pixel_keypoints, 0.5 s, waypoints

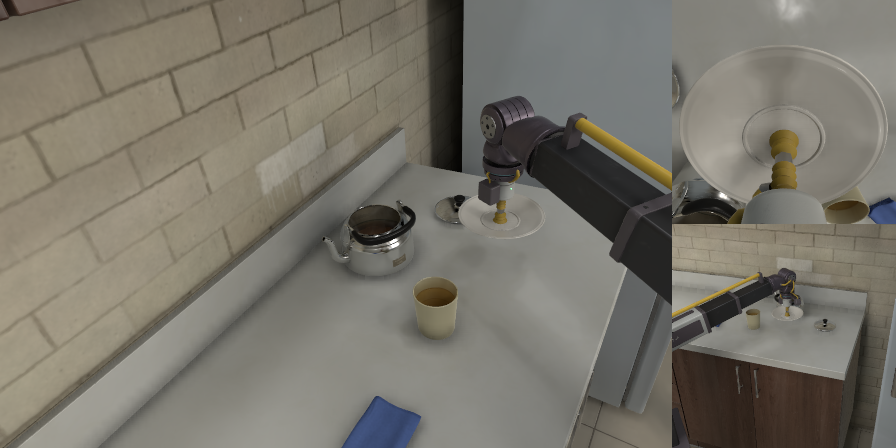R 299 -7 865, 14 81 56, 46 45 -76, 0. Camera 1540, -14 -81 -57

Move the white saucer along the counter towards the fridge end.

R713393563701473558710479559
